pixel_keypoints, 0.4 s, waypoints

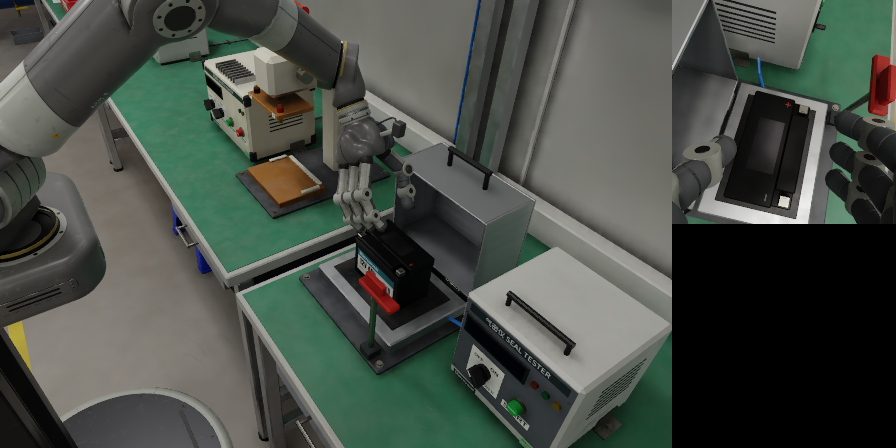R 97 -27 953, 34 92 17, -73 38 -57, 85, tips 0 -56 176, 30 53 178, 0 53 178, -30 53 178. Camera 810, 1 -78 -63

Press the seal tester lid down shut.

R534362468567439481557462474t500512500i500481500m500481500r500481500
